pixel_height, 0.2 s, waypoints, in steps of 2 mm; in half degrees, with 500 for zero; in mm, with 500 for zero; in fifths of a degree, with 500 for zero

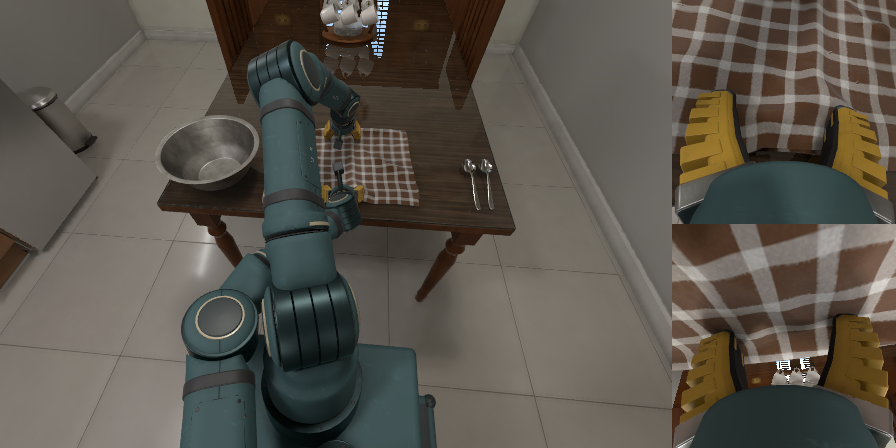R 22 633 789, 1 91 42, -100 0 2, 68. L 19 630 538, 1 57 82, 100 0 -1, 67. Head -85 56. Camera 1408, 0 83 56, 100 0 0

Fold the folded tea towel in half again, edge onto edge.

R341134386500500500498 L342190388500499500499 E501500
